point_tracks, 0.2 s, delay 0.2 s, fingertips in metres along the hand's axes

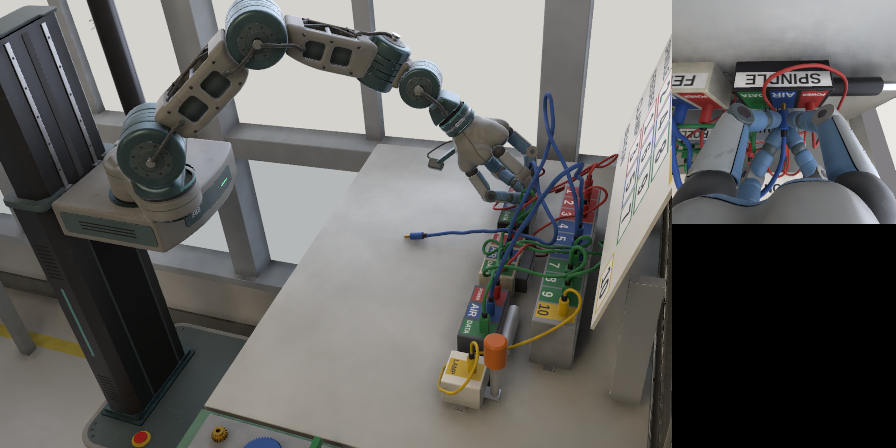R 332 -61 1196, 73 67 17, 67 -74 1, 8, tips 0 -17 156, 17 0 157, 0 10 154, -10 0 154. Base. Camera 1634, -12 -80 -59
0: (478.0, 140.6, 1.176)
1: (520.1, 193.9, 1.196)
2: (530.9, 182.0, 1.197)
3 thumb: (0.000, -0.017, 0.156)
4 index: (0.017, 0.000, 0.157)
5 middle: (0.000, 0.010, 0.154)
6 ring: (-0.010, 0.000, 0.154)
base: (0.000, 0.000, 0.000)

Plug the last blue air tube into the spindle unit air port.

0: (478.4, 149.2, 1.185)
1: (522.6, 199.7, 1.205)
2: (530.2, 191.2, 1.205)
3 thumb: (0.000, 0.007, 0.140)
4 index: (-0.021, 0.000, 0.128)
5 middle: (0.000, -0.022, 0.128)
6 ring: (0.021, 0.000, 0.130)
